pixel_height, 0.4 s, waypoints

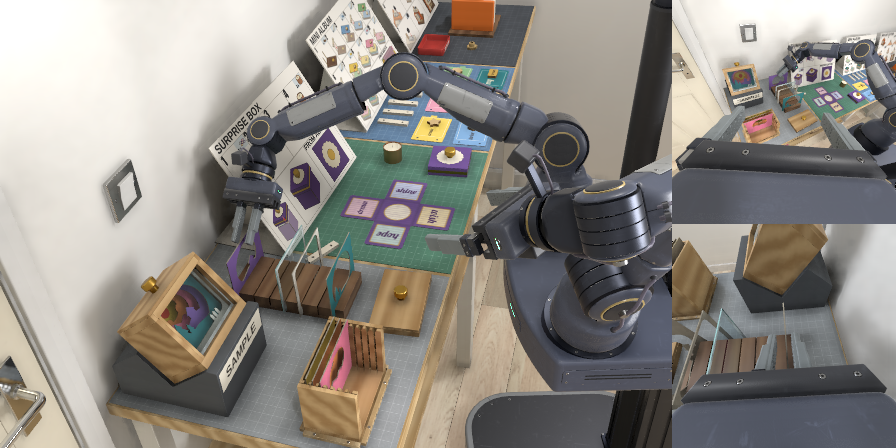R -272 943 1194, -25 62 -74, -95 0 32, 20. L 120 605 774, -57 46 68, 75 -4 66, 110. Base. Camera 1072, -5 61 79, 100 9 0

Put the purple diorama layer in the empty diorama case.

R242237129499500499480 L466218467500500500500 B500500500
